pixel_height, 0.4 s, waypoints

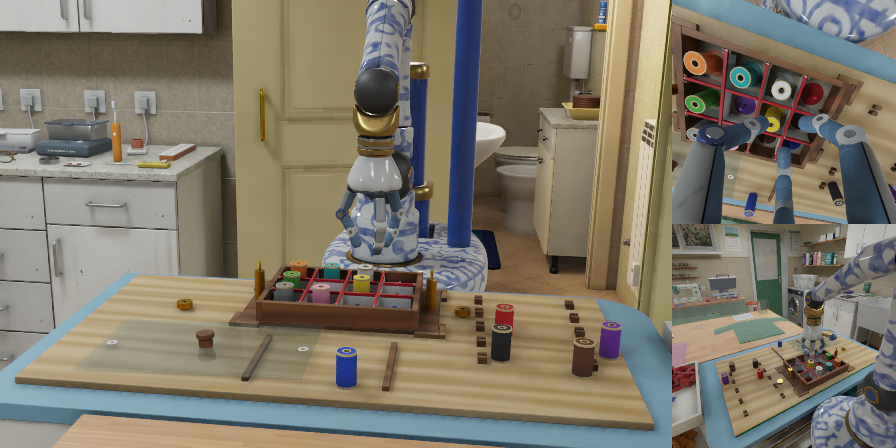R 65 375 1333, -1 100 1, 93 1 -36, 40, tips 0 -28 147, 24 14 147, -24 14 147. Base. Camera 501, 0 25 97, 100 -1 0

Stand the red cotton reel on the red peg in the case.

R463260121499500499502t500499500i501501500m500500500 B500500500
